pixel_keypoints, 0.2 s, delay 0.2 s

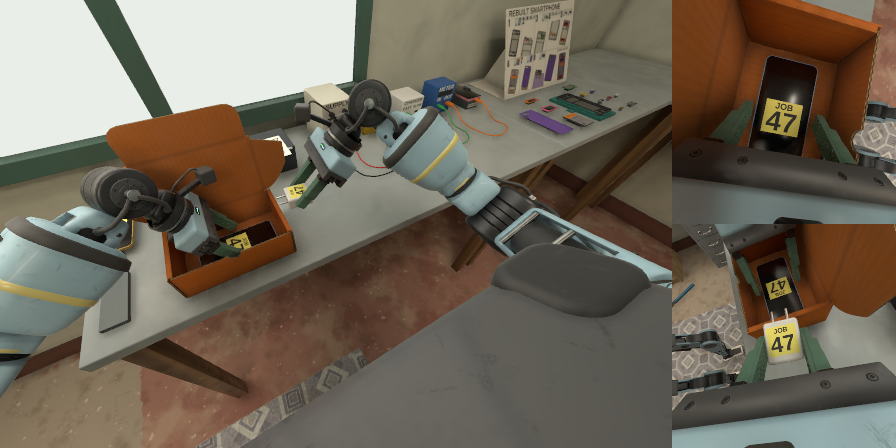R -74 -61 497, -63 67 40, -37 -71 60, 41. L -211 32 517, 44 37 82, 48 68 -56, 78. Base. Camera 447, 0 -64 -77

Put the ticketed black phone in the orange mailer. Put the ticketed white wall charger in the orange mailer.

R479390477446474485441449474 L299449333370518382363484355 B500500500
